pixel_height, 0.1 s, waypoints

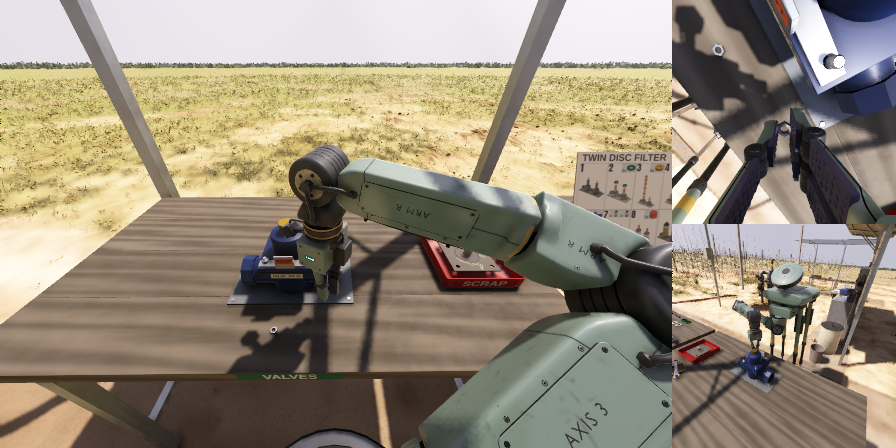R -21 371 295, 0 100 0, 48 0 88, 11. Base. Camera 465, 0 58 82, 100 0 0

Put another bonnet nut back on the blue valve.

R313250154500555500495 B500500500
